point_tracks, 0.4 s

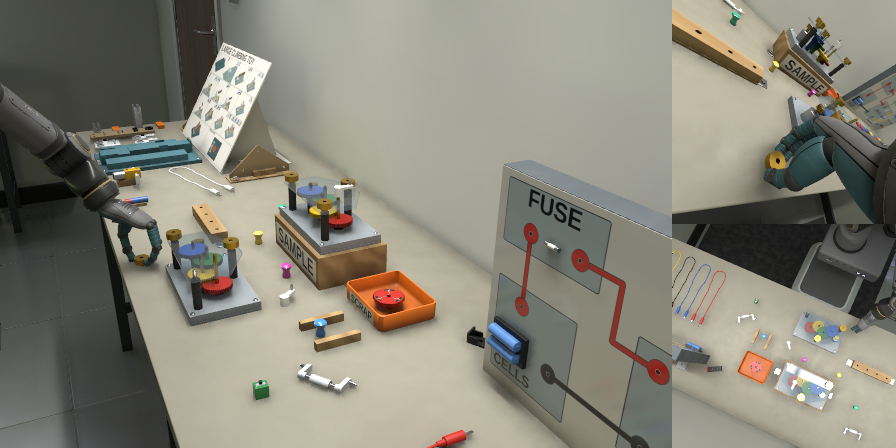R -348 59 1142, 0 92 40, 98 7 -16, 21, tips 13 20 105, 18 55 105, 3 52 106. Base. Camera 1321, -1 -92 -40
0: (132.5, 193.2, 1.094)
1: (130.4, 254.9, 1.145)
2: (151.7, 256.7, 1.139)
3: (0.013, 0.020, 0.105)
4: (0.018, 0.055, 0.105)
5: (0.003, 0.052, 0.106)
base: (0.000, 0.000, 0.000)

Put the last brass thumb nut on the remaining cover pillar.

0: (132.5, 193.2, 1.094)
1: (134.8, 255.3, 1.144)
2: (147.3, 256.4, 1.140)
3: (0.013, 0.028, 0.103)
4: (0.018, 0.052, 0.105)
5: (0.003, 0.052, 0.105)
